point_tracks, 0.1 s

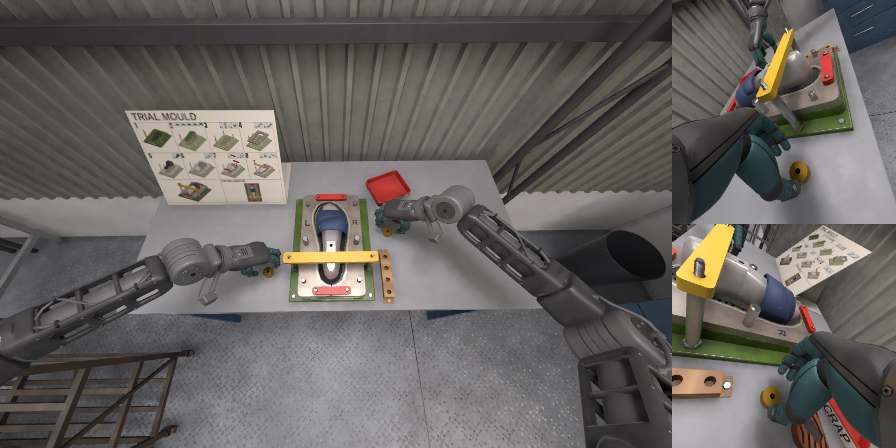R 169 9 705, 0 46 89, -87 -44 22, 44, tips 15 17 125, 24 76 125, 6 76 126, -10 40 66. L -205 126 645, 0 45 89, -86 46 -23, 44, tips 15 -18 124, 24 -76 125, 6 -76 125, -10 -40 66. Base. Head 0 63. Camera 673, 0 -45 -89
0: (398.5, 206.0, 0.599)
1: (398.3, 230.4, 0.698)
2: (379.6, 221.6, 0.712)
3: (0.015, 0.017, 0.125)
4: (0.024, 0.076, 0.125)
5: (0.006, 0.076, 0.126)
6: (-0.010, 0.040, 0.066)
10: (249.7, 253.0, 0.538)
11: (253.4, 272.4, 0.638)
12: (273.9, 261.2, 0.653)
13: (0.015, -0.018, 0.124)
14: (0.024, -0.076, 0.125)
15: (0.006, -0.076, 0.125)
16: (-0.010, -0.040, 0.066)
base: (0.000, 0.000, 0.000)
head: (-0.002, 1.103)

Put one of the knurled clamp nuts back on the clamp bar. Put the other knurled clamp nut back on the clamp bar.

0: (398.2, 206.7, 0.602)
1: (398.0, 230.9, 0.701)
2: (379.4, 222.1, 0.716)
4: (0.023, 0.076, 0.126)
6: (-0.010, 0.040, 0.065)
10: (250.4, 254.2, 0.542)
11: (253.9, 273.2, 0.642)
12: (274.4, 262.1, 0.657)
13: (0.015, -0.017, 0.124)
15: (0.006, -0.077, 0.125)
16: (-0.010, -0.041, 0.066)
head: (-0.003, 1.102)
